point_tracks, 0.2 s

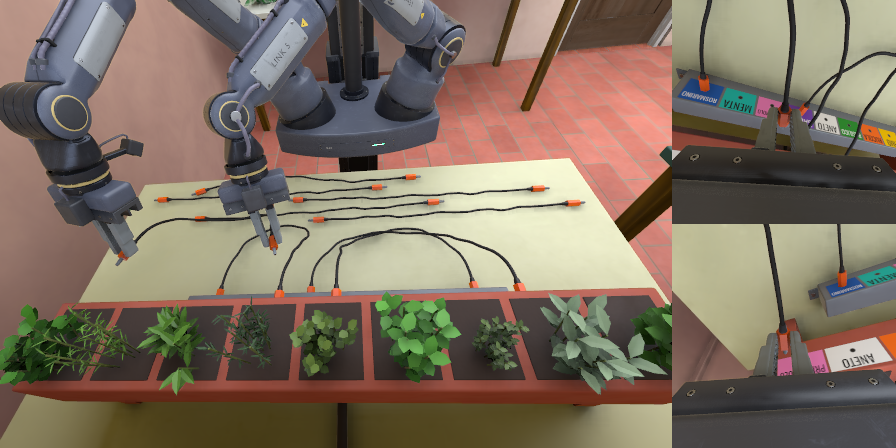R -360 39 513, 2 81 59, 96 15 -23, 14. L -121 26 570, 20 87 45, 96 -26 7, 14. Base. Camera 583, -10 -61 -78
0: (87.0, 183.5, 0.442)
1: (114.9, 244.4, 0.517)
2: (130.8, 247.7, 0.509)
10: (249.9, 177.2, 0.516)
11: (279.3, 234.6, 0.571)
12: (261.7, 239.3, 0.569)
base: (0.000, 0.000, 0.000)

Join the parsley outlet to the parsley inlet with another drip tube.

0: (85.6, 204.3, 0.443)
1: (118.4, 263.9, 0.515)
2: (128.5, 264.9, 0.511)
10: (260.0, 201.5, 0.538)
11: (280.3, 256.8, 0.592)
12: (270.2, 258.3, 0.592)
